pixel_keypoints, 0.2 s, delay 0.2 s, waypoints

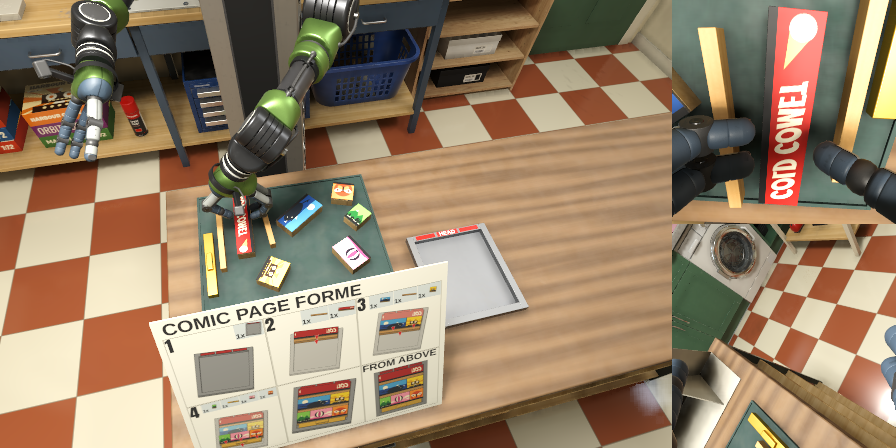R -442 -126 713, -22 98 1, -70 -16 69, 126, tips 0 -75 146, 12 74 147, -12 74 147. L -203 -18 894, -4 56 83, -98 14 -14, 34, tips 0 26 130, 12 -25 131, -12 -25 131. Base. Camera 794, 4 -56 -83

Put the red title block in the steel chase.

R259287500256391500233387500 L398445527394498523421493524t500500500i500500500 B500500500
